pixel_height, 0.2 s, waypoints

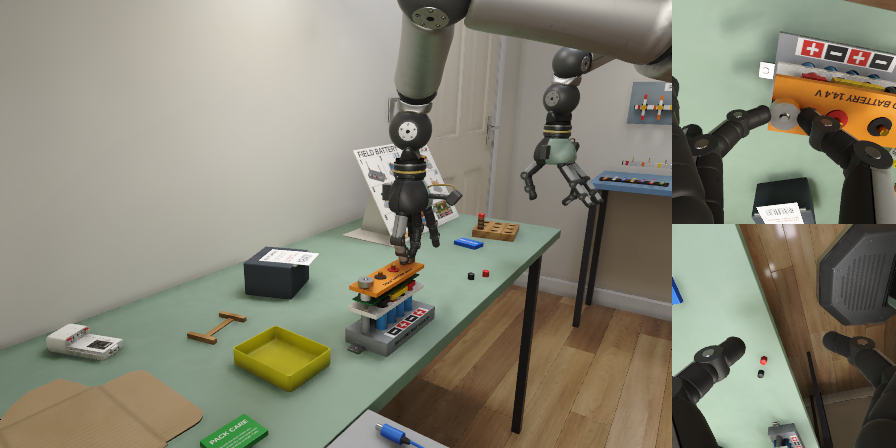R 512 251 1102, 0 100 1, 65 0 -76, 62, tips 0 -41 138, 23 102 129, 0 39 140, -23 101 131. L 137 299 852, 2 100 0, -54 1 -84, 20, tips 0 20 144, 23 -86 141, 0 -18 146, -23 -79 144. Base. Camera 428, 0 27 96, 100 1 0

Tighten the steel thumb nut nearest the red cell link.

R548198176500500500501t500500500i500500500m500501500r500502498 L407252128500546500485t500486495i500503502m500521491r500502500 B500500500
